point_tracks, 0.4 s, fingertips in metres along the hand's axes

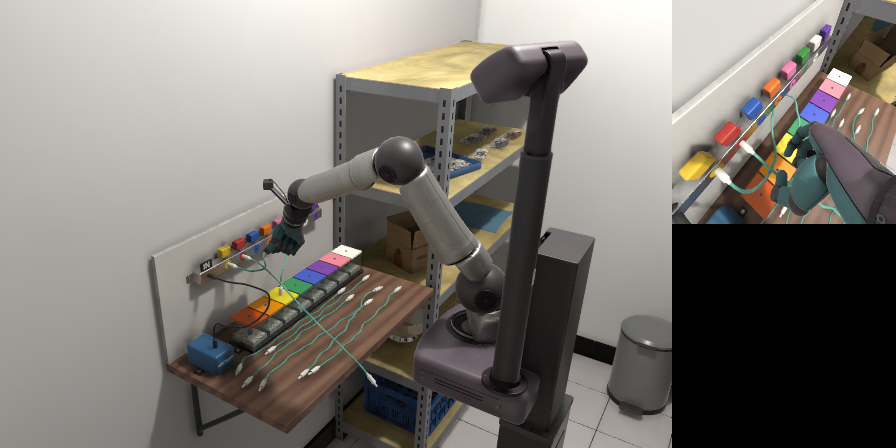R -181 85 1656, -57 81 15, 27 1 96, 11, tips 17 29 106, 18 65 108, 6 43 74, -10 40 66, -21 39 59. Base. Camera 1854, 0 -91 -41
0: (293.0, 218.5, 1.638)
1: (266.5, 254.4, 1.641)
2: (270.7, 254.0, 1.671)
3 thumb: (0.017, 0.029, 0.106)
4 index: (0.018, 0.065, 0.108)
5 middle: (0.006, 0.043, 0.074)
6 ring: (-0.010, 0.040, 0.066)
7 little: (-0.021, 0.039, 0.059)
base: (0.000, 0.000, 0.000)

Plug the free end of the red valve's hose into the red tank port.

0: (304.2, 224.2, 1.586)
1: (287.7, 266.0, 1.606)
2: (287.8, 261.4, 1.635)
7 little: (-0.021, 0.039, 0.060)
